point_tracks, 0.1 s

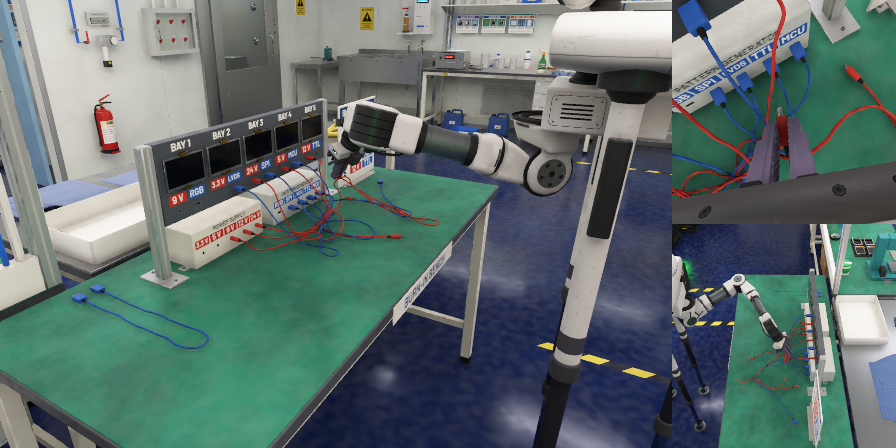R 3 -153 1483, -33 64 70, 74 -28 61, 10. Base. Camera 587, -1 -92 -39
0: (349.5, 143.5, 1.400)
1: (332.3, 174.1, 1.474)
2: (339.6, 171.9, 1.492)
base: (0.000, 0.000, 0.000)

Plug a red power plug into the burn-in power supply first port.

0: (338.9, 147.2, 1.354)
1: (322.4, 178.4, 1.429)
2: (327.3, 176.8, 1.442)
